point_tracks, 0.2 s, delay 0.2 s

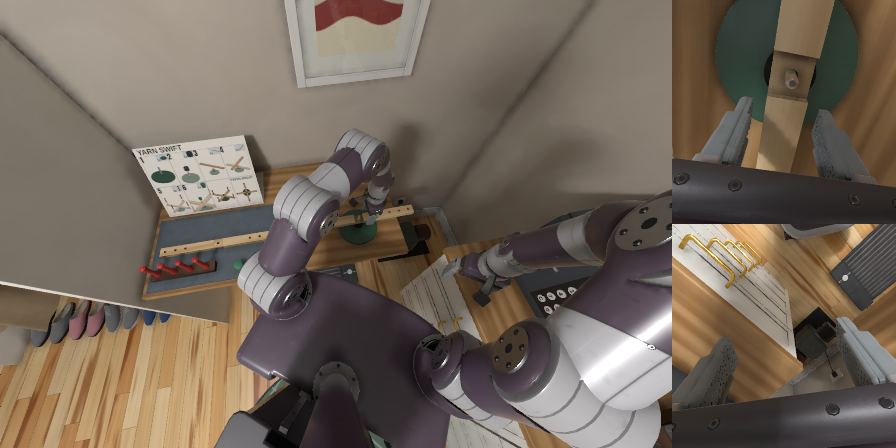R 360 159 627, -1 47 88, -91 -37 19, 94. L 131 -37 909, -7 48 88, -19 -87 46, 58. Base. Camera 876, -1 -47 -88
0: (489.7, 266.7, 0.522)
1: (484.5, 288.3, 0.616)
2: (443.0, 271.3, 0.638)
10: (373.9, 196.8, 0.804)
11: (364.7, 206.0, 0.927)
12: (369.7, 222.3, 0.892)
base: (0.000, 0.000, 0.000)

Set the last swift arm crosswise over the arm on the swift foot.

0: (489.8, 266.8, 0.522)
1: (484.6, 288.4, 0.616)
2: (443.1, 271.4, 0.638)
10: (359.2, 188.5, 0.768)
11: (352.5, 198.8, 0.892)
12: (357.1, 215.9, 0.856)
base: (0.000, 0.000, -0.001)
